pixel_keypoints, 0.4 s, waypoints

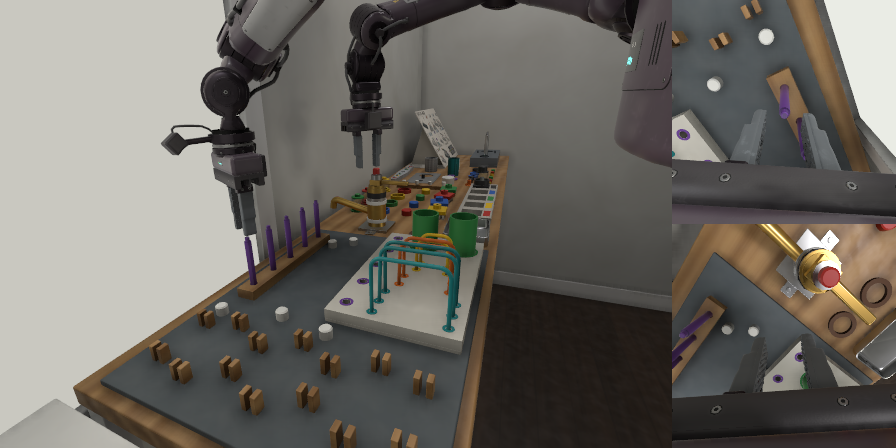R 75 -147 815, 5 94 33, 95 -15 29, 32. L -154 1 584, 5 94 33, -55 -25 79, 33. Base. Camera 327, -5 -94 -33

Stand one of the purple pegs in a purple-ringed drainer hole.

R529327500521408500540404500 L402430526411530502414534546 B500500500
